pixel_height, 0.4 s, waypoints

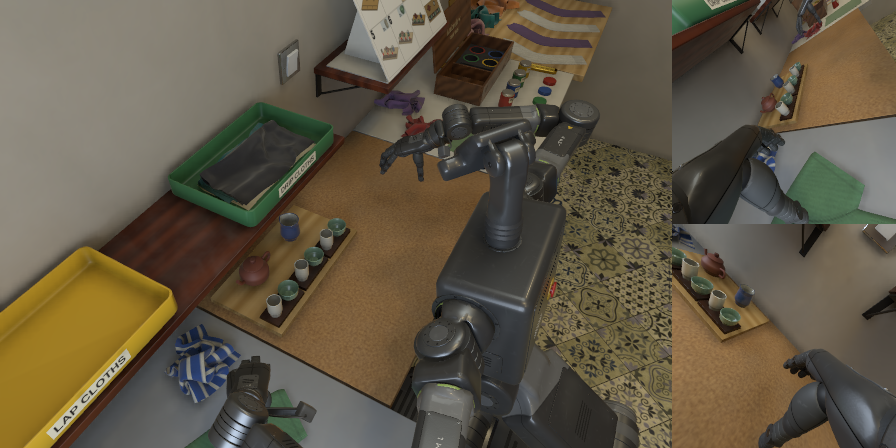R 188 922 1093, -9 100 3, -97 -10 23, 96, tips 15 -8 124, 21 103 125, 4 102 125, -13 103 122, -28 102 104. L -143 922 424, -1 99 10, 8 10 -99, 92, tips 15 7 124, 21 -100 125, 4 -100 125, -13 -100 122, -28 -100 105. Base. Camera 1047, 0 72 70, 100 0 0

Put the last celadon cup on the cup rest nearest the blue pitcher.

R417163125500493500501t500497499i500502499m500503500r500503500l500502499 L262397125500500500504t500504499i500496499m500495500r500495500l500498499 B500500500
